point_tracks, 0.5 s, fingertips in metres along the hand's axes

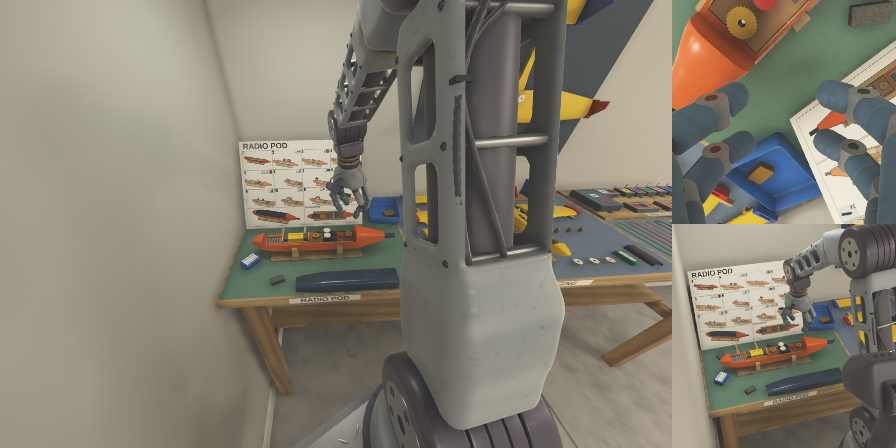R 47 -51 697, 8 73 68, -78 -37 49, 42, tips 18 -29 147, 18 29 147, -18 28 147, -18 -29 146. Base. Head -30 38. Camera 1368, 0 -79 -61
0: (348.3, 172.8, 0.615)
1: (358.3, 210.1, 0.682)
2: (342.1, 203.4, 0.712)
3 thumb: (0.018, -0.029, 0.147)
4 index: (0.018, 0.029, 0.147)
5 middle: (-0.018, 0.028, 0.147)
6 ring: (-0.018, -0.029, 0.146)
base: (0.000, 0.000, 0.000)
head: (-0.532, 0.655)

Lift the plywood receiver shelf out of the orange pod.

0: (301.3, 181.9, 0.579)
1: (322.4, 219.3, 0.652)
2: (288.4, 217.6, 0.659)
3 thumb: (0.018, -0.049, 0.147)
4 index: (0.018, 0.049, 0.147)
5 middle: (-0.018, 0.049, 0.147)
6 ring: (-0.018, -0.049, 0.146)
